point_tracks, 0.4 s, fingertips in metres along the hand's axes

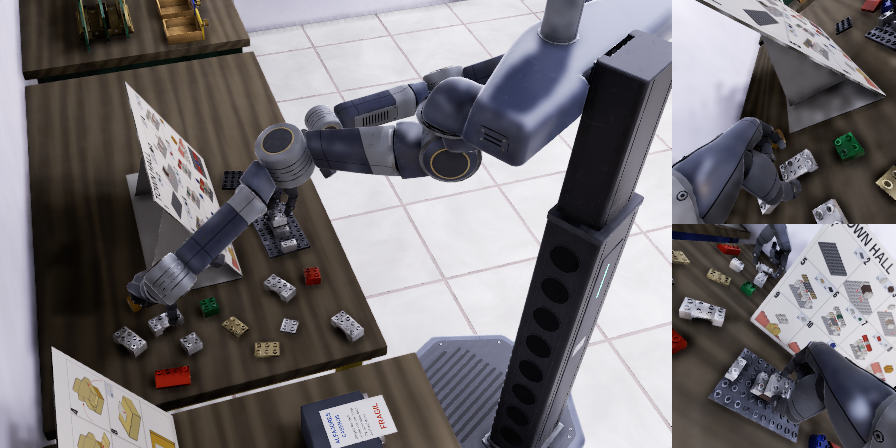R -132 -22 1753, -3 73 69, -93 24 -29, 15, tips 15 25 124, 15 66 125, 7 45 63, -11 42 56, -22 42 51. L -341 167 1547, -3 71 71, 57 59 -57, 34, tips 15 -13 124, 15 -80 125, 6 -43 74, -10 -41 66, -22 -39 59. Base. Camera 1243, 1 -72 -69
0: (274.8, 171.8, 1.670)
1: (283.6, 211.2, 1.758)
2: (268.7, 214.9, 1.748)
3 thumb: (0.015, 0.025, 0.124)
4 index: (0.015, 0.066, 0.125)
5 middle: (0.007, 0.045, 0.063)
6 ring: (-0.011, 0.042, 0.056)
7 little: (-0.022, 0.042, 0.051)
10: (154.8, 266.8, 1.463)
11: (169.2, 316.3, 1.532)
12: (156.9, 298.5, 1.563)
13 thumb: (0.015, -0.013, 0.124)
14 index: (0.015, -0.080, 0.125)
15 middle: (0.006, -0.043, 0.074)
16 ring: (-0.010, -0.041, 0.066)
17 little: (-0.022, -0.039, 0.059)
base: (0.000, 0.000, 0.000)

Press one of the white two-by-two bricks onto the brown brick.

0: (274.9, 173.4, 1.674)
1: (280.6, 213.5, 1.759)
2: (272.0, 215.6, 1.753)
3 thumb: (0.018, 0.047, 0.118)
4 index: (0.018, 0.045, 0.118)
6 ring: (-0.011, 0.043, 0.056)
7 little: (-0.021, 0.041, 0.051)
14 index: (0.015, -0.081, 0.125)
16 ring: (-0.010, -0.041, 0.065)
17 little: (-0.021, -0.039, 0.059)
